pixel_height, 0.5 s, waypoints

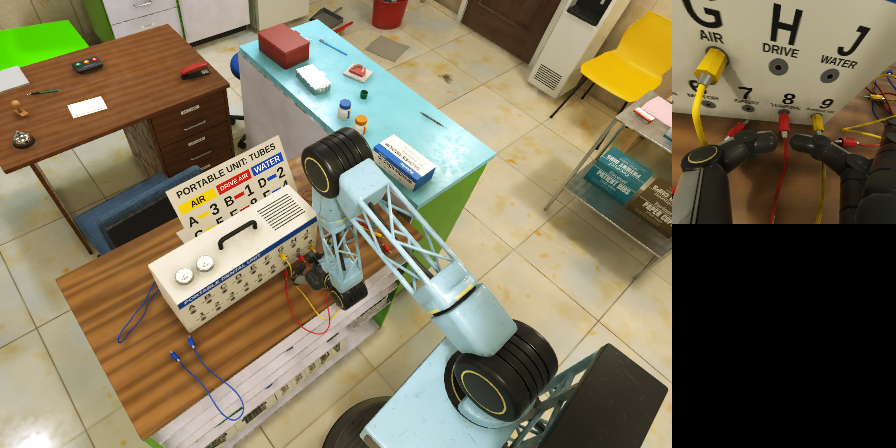R 17 1260 756, -44 60 67, 76 -15 64, 13, tips 0 -20 158, 30 125 157, 0 17 160, -30 124 158. Base. Camera 1303, 8 80 59, 100 -9 0

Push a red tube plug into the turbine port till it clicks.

R305263034499500499499t500501500i500500500m500500500r500501500
